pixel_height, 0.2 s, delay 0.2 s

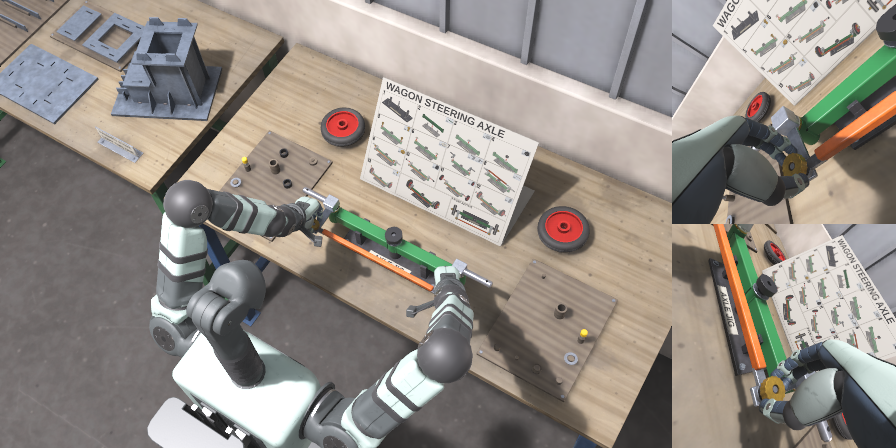R 63 1630 766, 2 100 4, 2 -4 100, 20, tips 12 22 104, 20 55 105, 4 53 105, -9 36 47. L -239 1628 965, 1 100 3, -37 4 -93, 20, tips 13 -23 104, 20 -55 106, 4 -55 105, -9 -35 47. Base. Camera 1743, -10 86 51, 99 11 0

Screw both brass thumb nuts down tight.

R441290114502595504485t503516496i499491498m500492497r500500500 L312223114501585502486t501484495i499509497m501507498r500500500 B500500500
